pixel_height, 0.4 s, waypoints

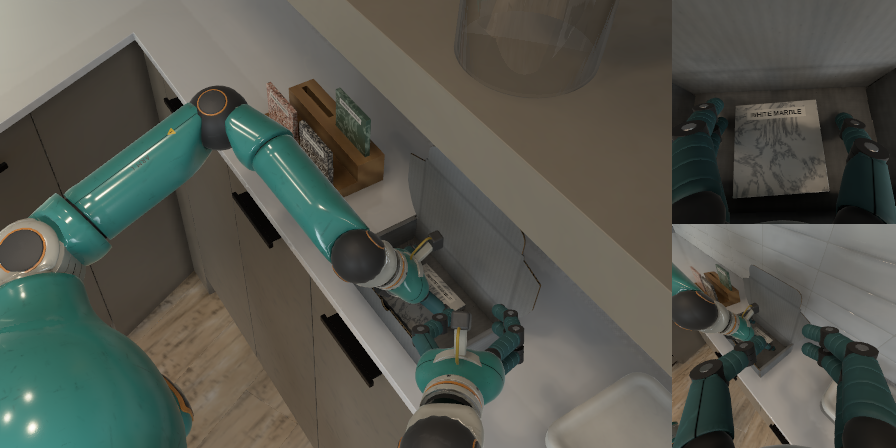R 156 742 502, 28 38 88, 96 -19 -23, 40, tips 0 -29 145, 12 28 147, -12 28 147. L 155 977 719, 55 77 33, 46 6 -89, 125, tips 0 69 147, 12 -74 147, -12 -73 146. Base. Camera 1002, 0 75 66, 100 0 0

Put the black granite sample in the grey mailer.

R473320260500500500501t500500500i500500500m500500500 L436287029500500500502t500503499i500502500m500501500
